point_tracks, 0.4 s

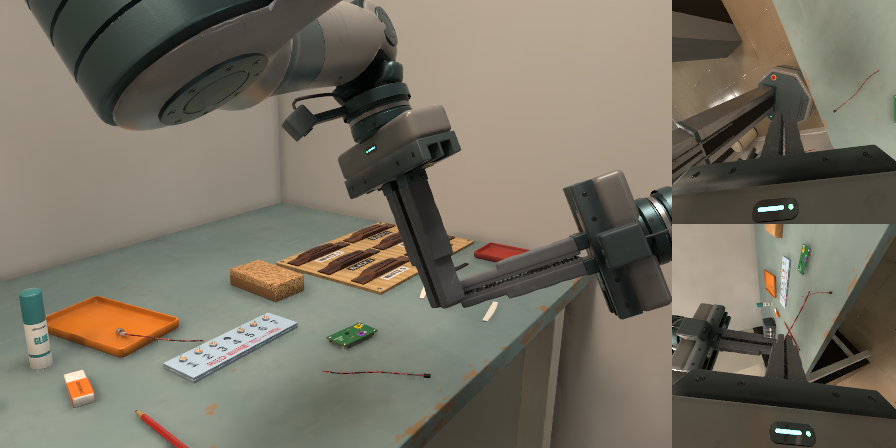R 132 66 595, -92 34 21, 34 94 -6, 2. L 104 65 580, 34 94 -6, -48 23 85, 4. Camera 1167, -1 -96 -28
0: (591.4, 249.7, 0.570)
1: (465.1, 279.3, 0.596)
2: (473.0, 300.8, 0.594)
10: (400.5, 174.1, 0.587)
11: (435.5, 292.5, 0.590)
12: (451.5, 289.2, 0.569)

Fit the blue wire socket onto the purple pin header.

0: (590.9, 249.4, 0.571)
1: (465.2, 280.1, 0.596)
2: (472.3, 299.5, 0.595)
10: (400.2, 174.1, 0.587)
11: (431.6, 293.3, 0.595)
12: (455.4, 288.3, 0.564)
